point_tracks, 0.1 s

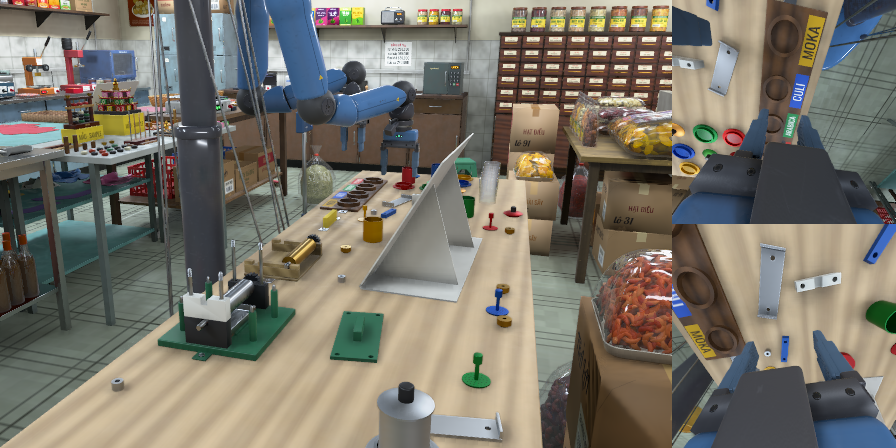R 186 -155 1743, -1 96 28, 96 9 -26, 80. L 52 -241 1853, -1 96 29, -96 -9 28, 43. Base. Camera 1273, 1 -96 -28
0: (399.9, 129.6, 1.709)
1: (381.6, 169.4, 1.756)
2: (415.1, 171.6, 1.730)
10: (352.3, 107.1, 1.818)
11: (342.1, 145.4, 1.862)
12: (361.5, 146.5, 1.844)
base: (0.000, 0.000, 0.000)

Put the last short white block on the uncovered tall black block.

0: (412.6, 133.3, 1.732)
1: (394.4, 172.5, 1.780)
2: (427.7, 174.6, 1.754)
10: (352.4, 107.2, 1.819)
11: (342.1, 145.5, 1.862)
12: (361.6, 146.6, 1.844)
